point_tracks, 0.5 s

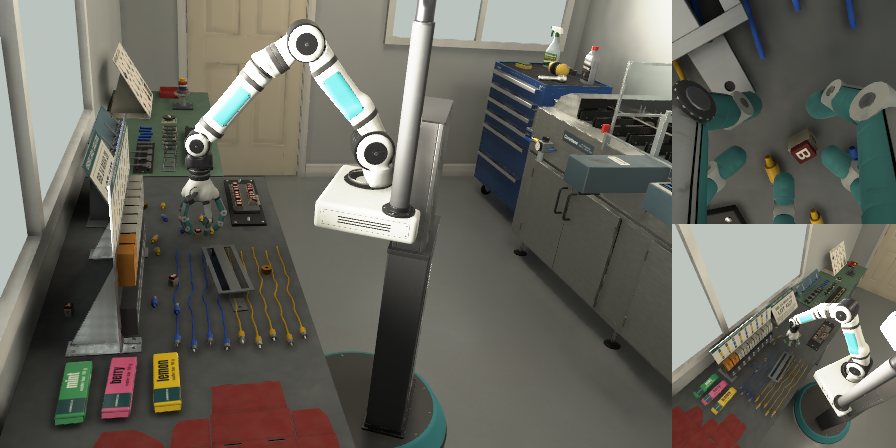R -393 8 1871, -5 93 37, -52 -34 79, 63, tips 0 -39 147, 37 -12 146, 23 32 147, -23 32 147, -37 -12 146. Base. Camera 883, 8 -90 -42
0: (199.2, 186.7, 1.827)
1: (205.6, 230.5, 1.838)
2: (195.6, 220.9, 1.903)
3: (0.000, -0.039, 0.147)
4: (0.037, -0.012, 0.146)
5: (0.023, 0.032, 0.147)
6: (-0.023, 0.032, 0.147)
7: (-0.037, -0.012, 0.146)
base: (0.000, 0.000, 0.000)

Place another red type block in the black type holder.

0: (199.2, 195.0, 1.838)
1: (204.7, 237.6, 1.855)
2: (196.5, 229.5, 1.909)
3: (0.000, -0.032, 0.147)
4: (0.031, -0.010, 0.146)
5: (0.019, 0.026, 0.147)
6: (-0.019, 0.026, 0.147)
7: (-0.030, -0.010, 0.146)
